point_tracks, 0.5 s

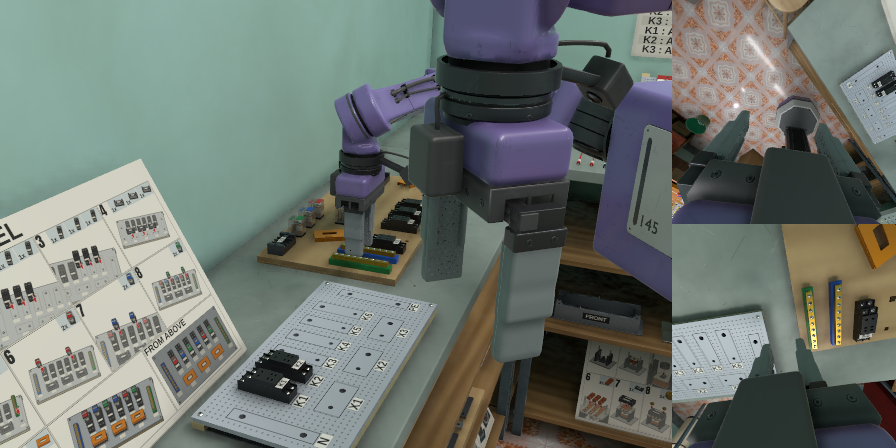R 37 29 1122, -2 92 38, 38 -35 86, 33. L 91 47 452, 0 92 39, -28 -38 88, 94. Camera 549, 1 -92 -39
0: (360.2, 170.2, 1.077)
1: (352.1, 247.4, 1.099)
2: (363.6, 235.2, 1.145)
10: (492.4, 113.9, 0.405)
11: (438.6, 258.5, 0.502)
12: (520.8, 341.8, 0.401)

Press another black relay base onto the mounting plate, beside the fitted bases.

0: (386.8, 149.8, 1.196)
1: (379.8, 219.8, 1.220)
2: (388.8, 209.2, 1.266)
10: (492.5, 113.6, 0.405)
11: (438.5, 258.4, 0.502)
12: (520.9, 341.5, 0.402)
